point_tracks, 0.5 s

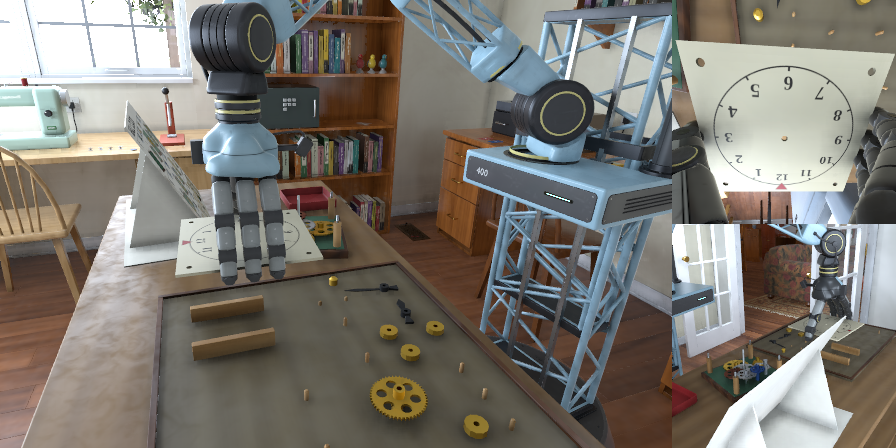R -134 25 637, -2 94 35, 28 34 -90, 152, tips 0 -106 167, 30 104 168, 0 104 168, -30 105 169. Base. Camera 396, 2 -93 -38
0: (240.3, 160.5, 0.595)
1: (240.4, 220.7, 0.715)
2: (251.2, 264.8, 0.560)
3: (0.000, -0.106, 0.167)
4: (0.030, 0.104, 0.168)
5: (0.000, 0.104, 0.168)
6: (-0.030, 0.105, 0.169)
base: (0.000, 0.000, 0.000)

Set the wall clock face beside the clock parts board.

0: (227.6, 219.6, 0.566)
1: (226.8, 272.6, 0.683)
2: (240.2, 333.4, 0.531)
3: (0.000, -0.093, 0.173)
4: (0.030, 0.093, 0.173)
5: (0.000, 0.095, 0.172)
6: (-0.030, 0.097, 0.172)
